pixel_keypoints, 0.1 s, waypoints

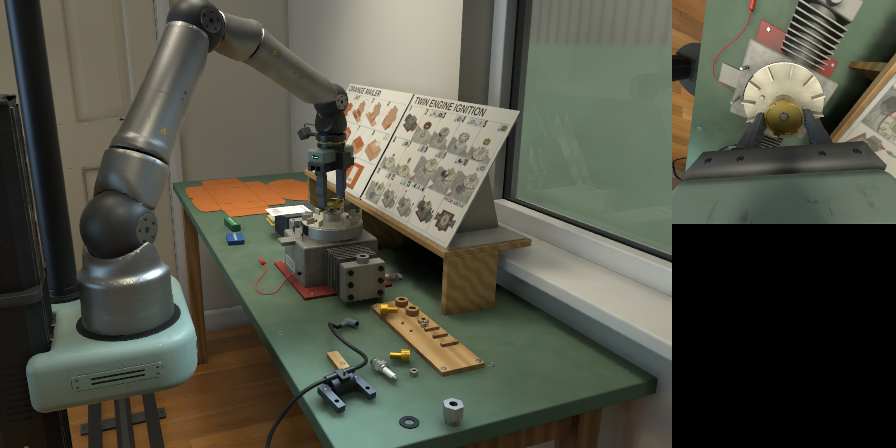R -10 -57 1408, 1 96 29, 62 -23 75, 54. Base. Camera 539, 0 -96 -29

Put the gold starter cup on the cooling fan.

R494390501487471505503462498 B500500500
